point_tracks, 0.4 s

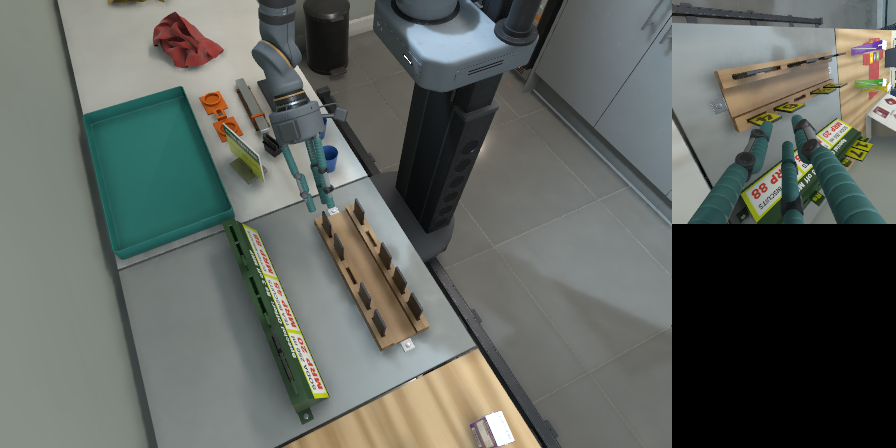R -30 -47 915, 27 91 33, 73 2 -68, 32. Camera 1722, 0 -53 -85
0: (303.5, 145.2, 0.876)
1: (311.7, 200.6, 0.933)
2: (329.5, 200.3, 0.898)

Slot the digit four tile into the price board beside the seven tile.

0: (304.8, 143.4, 0.886)
1: (313.3, 198.1, 0.944)
2: (330.8, 197.8, 0.908)
